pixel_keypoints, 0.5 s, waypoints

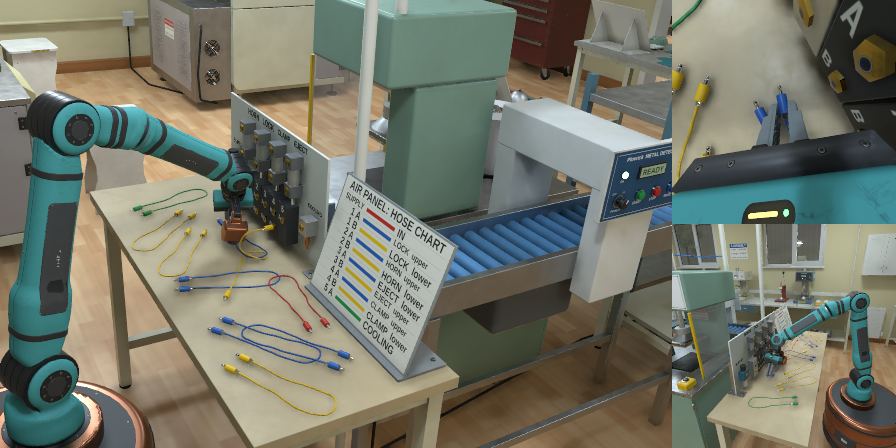R -311 -15 2197, -16 56 81, 97 -6 23, 12. Camera 984, 5 -90 -44

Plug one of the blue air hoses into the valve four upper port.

R393441491388479493395478491
